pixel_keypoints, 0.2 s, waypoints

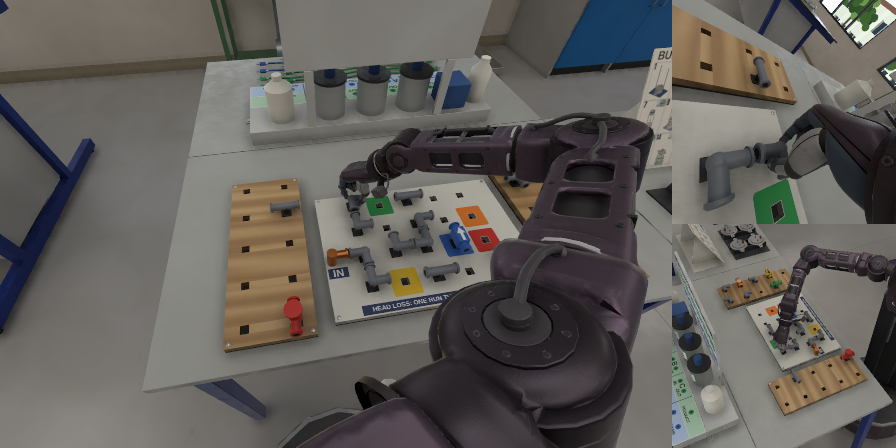R 39 -59 712, -1 61 79, -82 -46 34, 13, tips 13 21 105, 12 56 105, 6 37 60, -8 34 53, -17 33 47. Base. Head -40 52. Camera 562, 0 -62 -78

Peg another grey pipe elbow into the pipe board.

R519402503518464506512459500t500504499i500497499m500500501r500500501l500500500 B500500500
